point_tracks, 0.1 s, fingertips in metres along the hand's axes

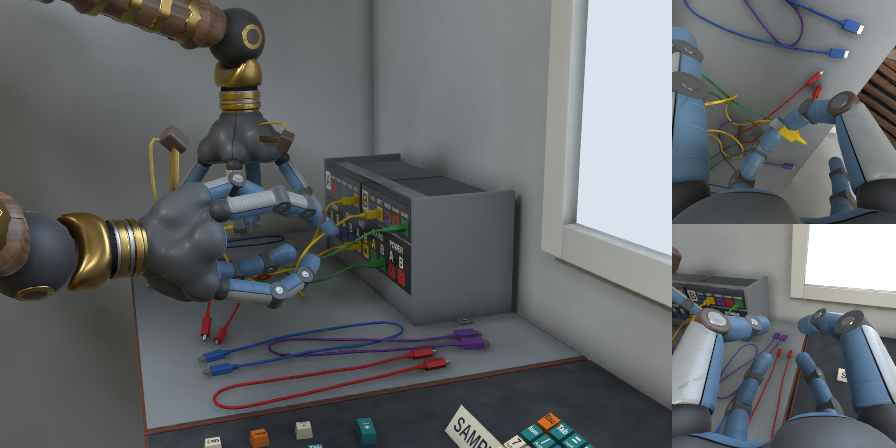R -48 13 809, 84 -6 55, 35 82 -45, 55, tips 0 -37 179, 37 0 179, 0 37 179, -37 0 179. L -133 11 1066, 3 97 23, -9 23 -97, 8, tips 0 13 162, 126 0 173, 1 -14 162, -116 0 177. Base. Camera 1209, -3 -97 -23
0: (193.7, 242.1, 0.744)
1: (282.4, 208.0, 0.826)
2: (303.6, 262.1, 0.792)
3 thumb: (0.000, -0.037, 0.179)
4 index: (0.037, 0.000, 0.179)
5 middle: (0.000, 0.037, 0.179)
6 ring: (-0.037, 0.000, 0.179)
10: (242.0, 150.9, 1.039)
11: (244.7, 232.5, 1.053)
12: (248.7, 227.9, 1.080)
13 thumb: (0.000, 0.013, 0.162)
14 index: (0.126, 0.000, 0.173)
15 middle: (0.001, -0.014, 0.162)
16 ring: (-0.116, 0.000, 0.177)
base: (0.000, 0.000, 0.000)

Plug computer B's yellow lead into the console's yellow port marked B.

0: (175.5, 240.6, 0.764)
1: (257.3, 207.2, 0.855)
2: (280.4, 258.8, 0.823)
3 thumb: (0.000, -0.038, 0.179)
10: (236.0, 137.9, 1.058)
11: (241.1, 217.5, 1.076)
12: (240.3, 214.8, 1.095)
13 thumb: (0.000, -0.002, 0.149)
14 index: (0.130, 0.000, 0.170)
15 middle: (0.000, 0.010, 0.142)
